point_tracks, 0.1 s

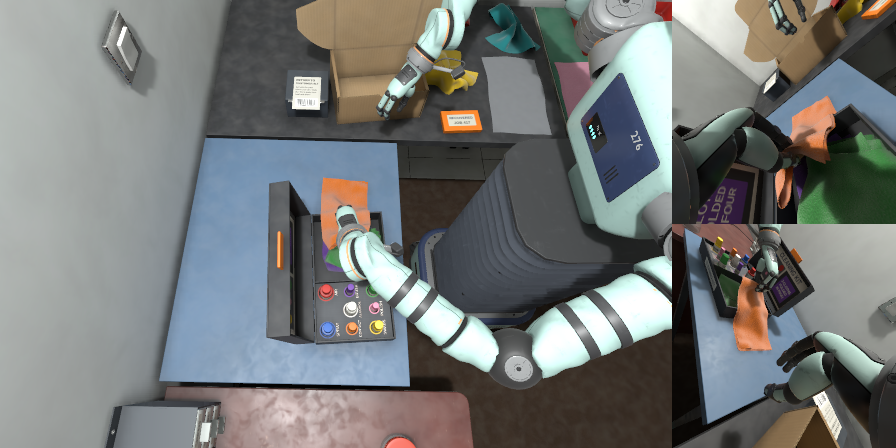R 139 -274 885, -9 43 90, -81 49 -31, 29, tips 13 19 105, 17 60 105, 4 60 105. L 22 5 836, -7 23 97, 28 94 -21, 0, tips 12 -28 105, 18 -40 105, 3 -39 106. Base. Camera 870, 2 -39 -92
0: (404.9, 70.8, 0.777)
1: (399.7, 106.7, 0.893)
2: (384.4, 114.5, 0.877)
3: (0.013, 0.019, 0.105)
4: (0.017, 0.060, 0.105)
5: (0.004, 0.060, 0.105)
10: (350.2, 211.5, 0.720)
11: (345.9, 229.4, 0.834)
12: (343.4, 221.2, 0.839)
13: (0.012, -0.028, 0.105)
14: (0.018, -0.040, 0.105)
15: (0.003, -0.039, 0.106)
base: (0.000, 0.000, 0.000)

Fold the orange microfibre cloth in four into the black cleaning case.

0: (404.9, 70.8, 0.777)
1: (399.7, 106.6, 0.893)
2: (384.4, 114.5, 0.878)
10: (350.8, 218.5, 0.715)
11: (346.4, 235.5, 0.830)
12: (344.0, 227.2, 0.834)
13: (0.016, -0.056, 0.093)
14: (0.016, -0.025, 0.097)
15: (0.005, -0.031, 0.101)
